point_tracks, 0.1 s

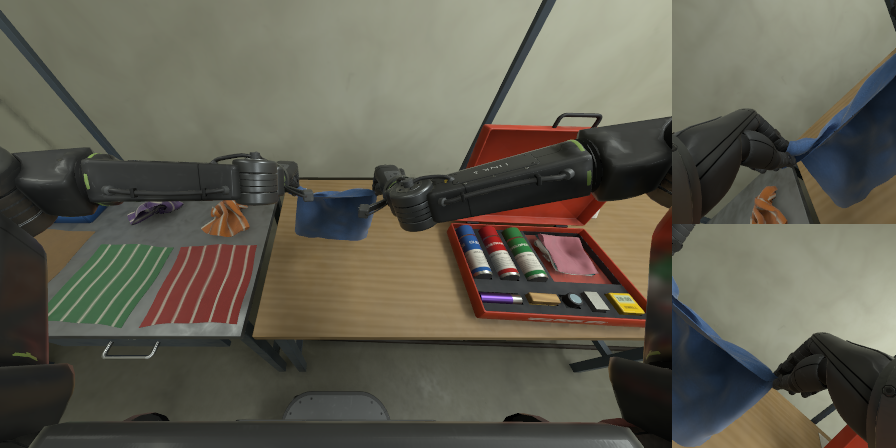R 102 -84 558, -4 23 97, -8 -97 23, 0, tips 11 35 106, 17 44 106, 3 41 105, -10 38 102, -23 40 92. L -102 -85 557, 3 40 92, -8 91 -40, 0, tips 11 -33 106, 17 -42 106, 4 -41 107, -10 -38 102, -24 -40 92. Base. Head 0 49. Camera 636, 0 -66 -75
0: (389.2, 166.2, 0.442)
1: (376.4, 193.0, 0.556)
2: (375.5, 185.4, 0.561)
3: (0.011, 0.035, 0.106)
4: (0.017, 0.044, 0.106)
5: (0.003, 0.041, 0.105)
6: (-0.010, 0.038, 0.102)
7: (-0.023, 0.040, 0.092)
10: (282.2, 156.5, 0.447)
11: (293.2, 192.3, 0.553)
12: (294.5, 185.4, 0.561)
13: (0.011, -0.033, 0.106)
14: (0.017, -0.042, 0.106)
15: (0.004, -0.041, 0.107)
16: (-0.010, -0.038, 0.102)
17: (-0.024, -0.040, 0.092)
base: (0.000, 0.000, 0.000)
head: (0.002, 0.851)

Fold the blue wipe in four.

0: (387.5, 159.9, 0.456)
1: (375.5, 187.3, 0.570)
2: (374.5, 179.8, 0.575)
3: (0.013, 0.049, 0.101)
4: (0.017, 0.035, 0.103)
5: (0.004, 0.038, 0.104)
7: (-0.024, 0.040, 0.092)
10: (283.9, 150.5, 0.461)
11: (294.4, 186.4, 0.568)
12: (295.6, 179.7, 0.576)
13: (0.014, -0.050, 0.100)
14: (0.017, -0.034, 0.102)
15: (0.004, -0.035, 0.104)
base: (-0.016, 0.000, 0.002)
head: (0.004, 0.850)
